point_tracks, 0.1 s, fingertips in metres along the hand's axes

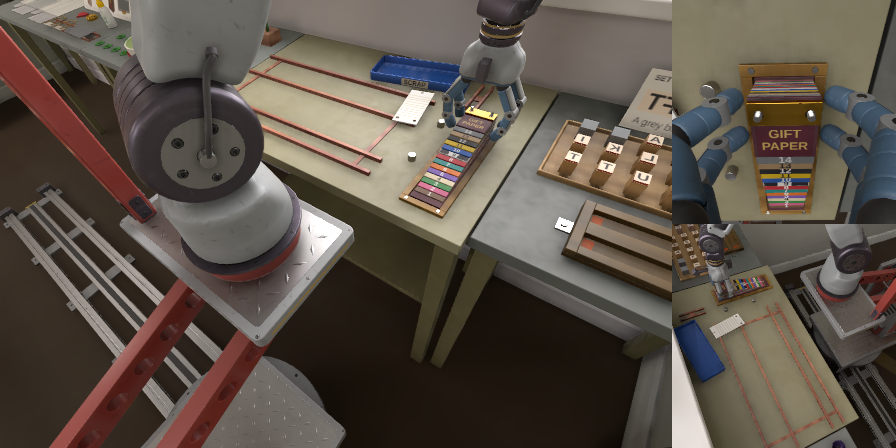R 267 -194 621, 11 61 78, 79 42 -44, 65, tips 19 -40 147, 18 41 147, -18 40 147, -18 -41 147. Base. Camera 1225, -11 -61 -78
0: (492.9, 56.7, 0.527)
1: (454.6, 114.3, 0.640)
2: (498.7, 127.1, 0.603)
3 thumb: (0.019, -0.040, 0.147)
4 index: (0.018, 0.041, 0.147)
5 middle: (-0.018, 0.040, 0.147)
6 ring: (-0.018, -0.041, 0.147)
base: (0.000, 0.000, 0.000)

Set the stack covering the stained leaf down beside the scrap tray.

0: (492.5, 58.2, 0.529)
1: (454.5, 115.4, 0.642)
2: (498.3, 128.1, 0.604)
5 middle: (-0.018, 0.041, 0.147)
